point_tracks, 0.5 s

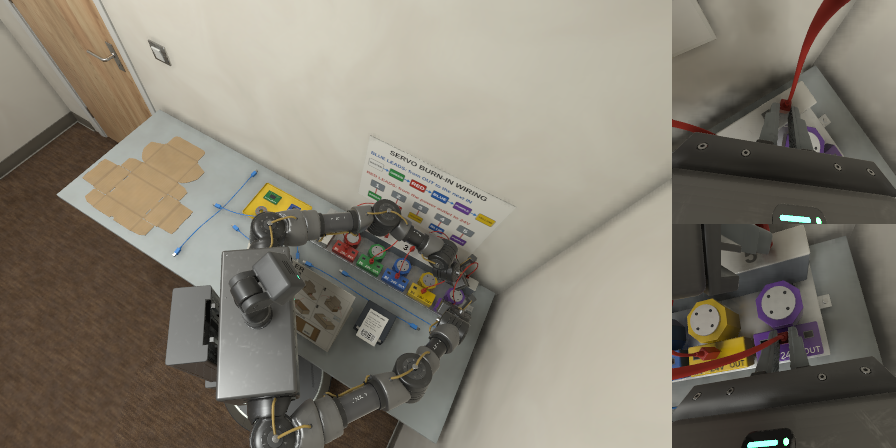R 444 314 1388, 25 -4 97, 86 47 -20, 14. L 497 208 1412, 57 24 78, 24 86 -45, 14. Base. Camera 1404, 6 -48 -88
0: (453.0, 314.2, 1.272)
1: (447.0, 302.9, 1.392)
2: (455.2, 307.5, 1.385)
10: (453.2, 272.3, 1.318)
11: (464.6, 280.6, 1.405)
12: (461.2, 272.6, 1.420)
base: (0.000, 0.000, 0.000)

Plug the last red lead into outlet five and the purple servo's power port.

0: (453.0, 314.1, 1.277)
1: (448.3, 304.1, 1.395)
2: (453.1, 306.9, 1.391)
10: (453.7, 272.5, 1.323)
11: (463.8, 279.5, 1.413)
12: (461.7, 274.8, 1.422)
